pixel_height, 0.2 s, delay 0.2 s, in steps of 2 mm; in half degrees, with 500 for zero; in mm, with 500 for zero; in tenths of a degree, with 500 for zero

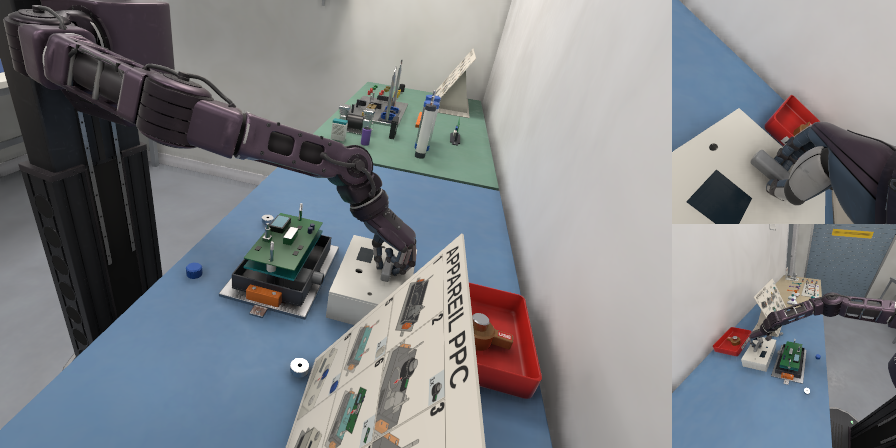R 145 427 599, 0 100 0, 97 -1 -25, 15, tips 13 22 105, 20 49 106, 5 51 105, -9 34 55, -18 33 50. Base. Camera 1358, 6 50 86, 99 -11 0

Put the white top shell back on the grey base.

R391255476500500500485t502524492i498490496m499488495r500500497l501500498 B500500500
